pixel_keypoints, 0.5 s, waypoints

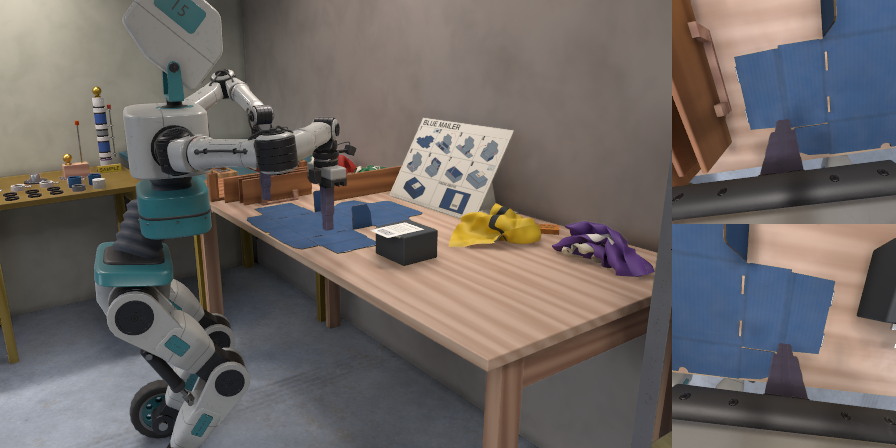R -22 3 1650, 3 96 29, 51 24 -83, 0. L -226 -91 1977, 2 96 29, 52 23 -82, 0. Base. Camera 536, -2 -96 -29

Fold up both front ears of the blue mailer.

R480453491478515493484520489 L420414486424470484421468488 B500500500
